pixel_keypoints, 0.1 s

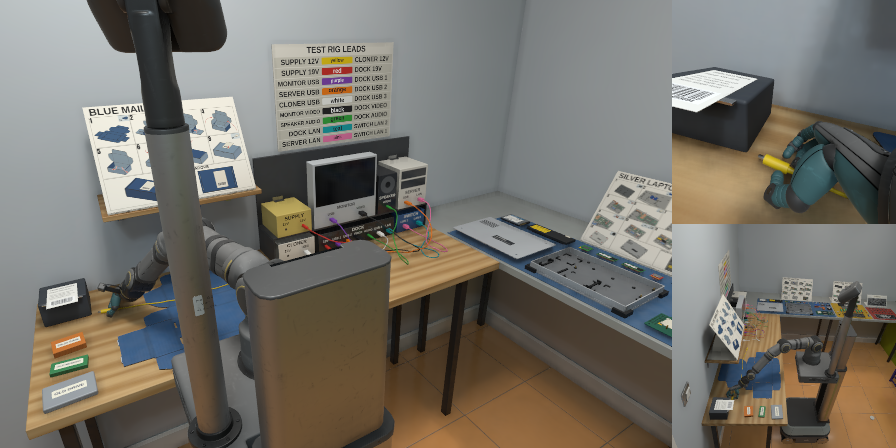R -681 265 1302, -53 83 14, -34 -37 86, 11, tips 14 23 90, 15 56 92, 5 37 62. Base. Camera 753, -1 -92 -40

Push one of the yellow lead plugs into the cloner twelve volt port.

R292582501273637498274626504t500500500i500500500m500500499
